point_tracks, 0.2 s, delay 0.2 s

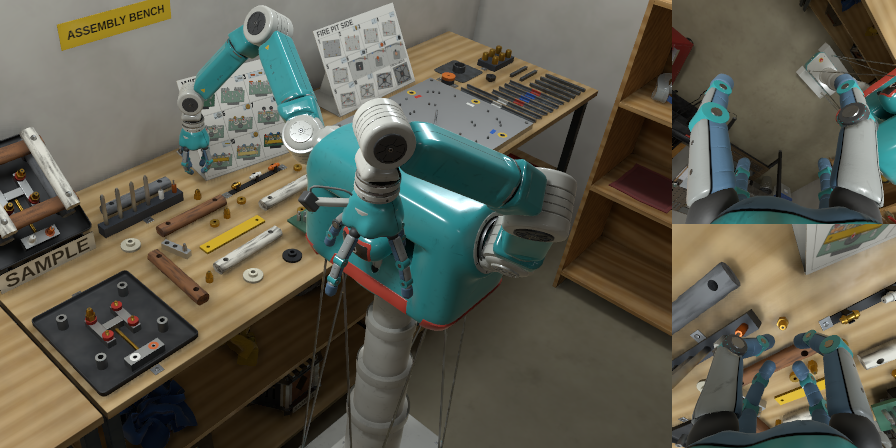R -390 -161 2000, -6 78 62, 87 34 -35, 33, tips 0 -23 123, 23 0 123, 0 23 123, -23 0 123. L 44 57 1010, -7 79 61, -72 -46 52, 126, tips 0 73 123, 73 0 123, 0 -73 123, -73 0 123. Base. Camera 1240, 6 -79 -62
0: (192.7, 128.4, 1.925)
1: (187.9, 162.6, 2.009)
2: (203.0, 168.5, 1.990)
3: (0.000, -0.023, 0.123)
4: (0.023, 0.000, 0.123)
5: (0.000, 0.023, 0.123)
6: (-0.023, 0.000, 0.123)
10: (374.9, 194.3, 0.936)
11: (329.3, 238.7, 1.047)
12: (406.2, 289.7, 0.972)
13: (0.000, 0.073, 0.123)
14: (0.073, 0.000, 0.123)
15: (0.000, -0.073, 0.123)
16: (-0.073, 0.000, 0.123)
base: (0.000, 0.000, 0.000)

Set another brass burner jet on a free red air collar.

0: (192.5, 133.7, 1.934)
1: (187.4, 167.6, 2.017)
2: (203.1, 173.3, 2.000)
4: (0.024, 0.000, 0.123)
6: (-0.024, 0.000, 0.123)
